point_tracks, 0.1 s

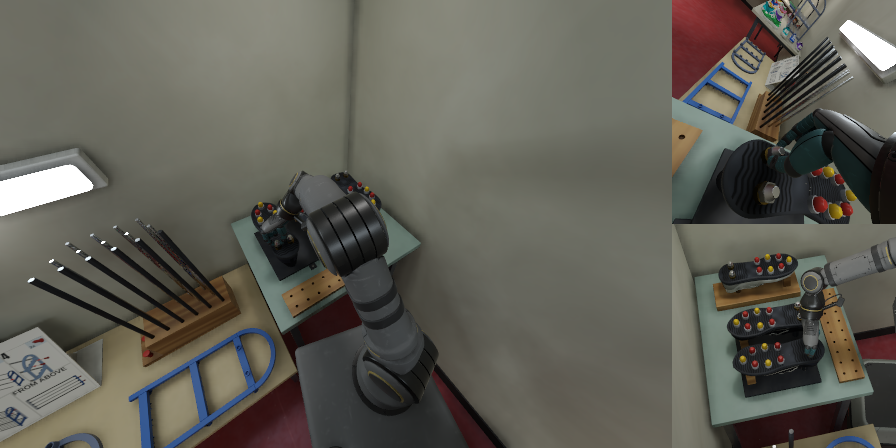R -181 55 686, 0 66 75, -98 15 -14, 5, tips 13 27 105, 13 52 105, 6 37 54. Base. Camera 1490, 0 -66 -75
0: (267.2, 214.0, 0.596)
1: (280.2, 240.5, 0.688)
2: (271.9, 241.8, 0.684)
3: (0.013, 0.027, 0.105)
4: (0.013, 0.052, 0.105)
5: (0.006, 0.037, 0.054)
base: (0.000, 0.000, 0.000)

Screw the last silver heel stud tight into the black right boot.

0: (267.0, 213.9, 0.597)
1: (278.8, 241.9, 0.684)
2: (273.0, 240.1, 0.689)
3: (0.014, 0.040, 0.100)
4: (0.015, 0.041, 0.101)
